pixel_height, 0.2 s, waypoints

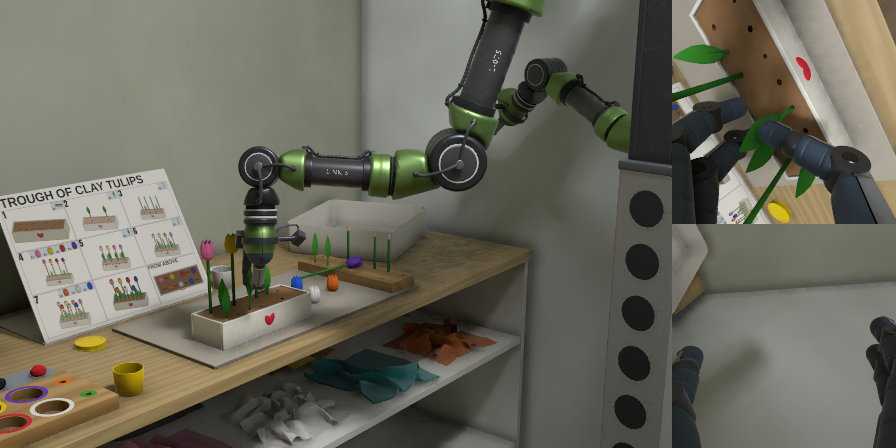R 352 238 2221, -60 12 79, -8 -99 9, 126, tips 0 -75 146, 12 74 147, -12 74 147. L -154 499 1584, -14 88 45, 16 47 -87, 1, tips 0 -10 136, 12 -37 147, -12 -20 149. Base. Camera 611, 0 23 97, 100 0 0

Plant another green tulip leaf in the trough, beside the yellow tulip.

R476108372500500500500t500500500i500500500m500500500 L253295091497500499499t500494496i500500500m500516495 B500500500
